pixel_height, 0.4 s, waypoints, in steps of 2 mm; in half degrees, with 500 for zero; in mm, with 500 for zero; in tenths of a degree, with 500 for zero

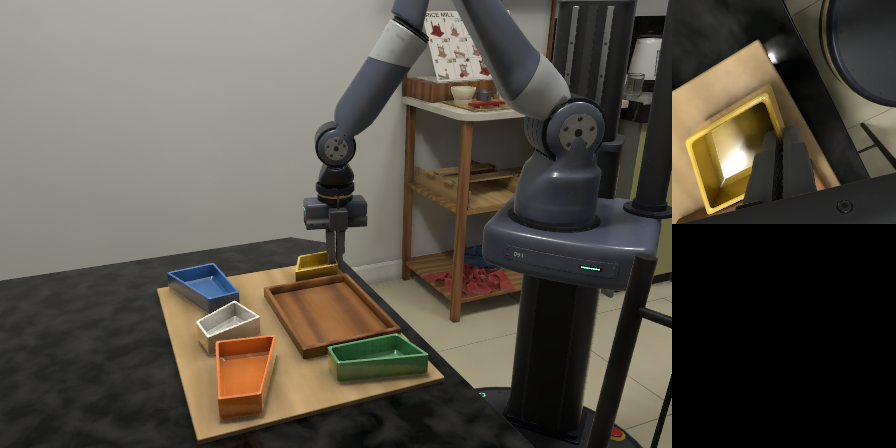R -6 460 1048, -1 100 0, 99 1 16, 4. Base. Camera 1249, 0 35 94, 100 1 0

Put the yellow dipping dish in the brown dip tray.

R335250404500500500496 B500500500
